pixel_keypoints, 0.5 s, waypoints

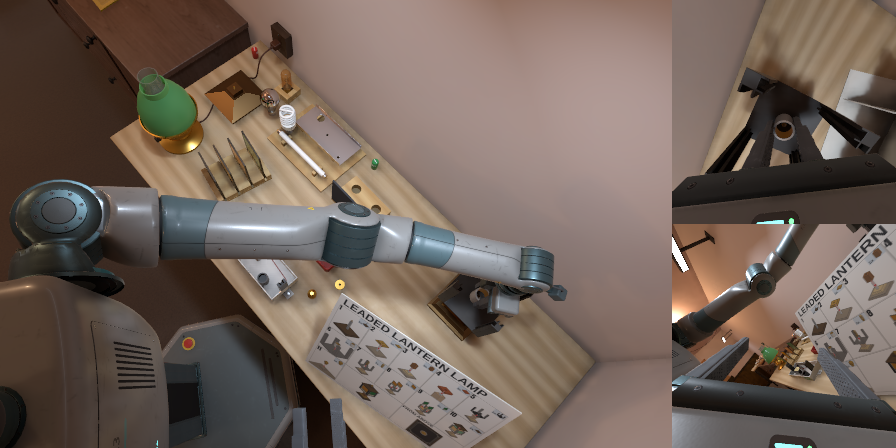R -33 361 819, -8 -95 30, 48 23 85, 128. L 345 172 1003, -3 34 94, -22 91 -34, 35. Base. Camera 1927, 3 -35 -94

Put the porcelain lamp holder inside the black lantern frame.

R487869500461783500500766500 L663590503641620504643592502 B500500500
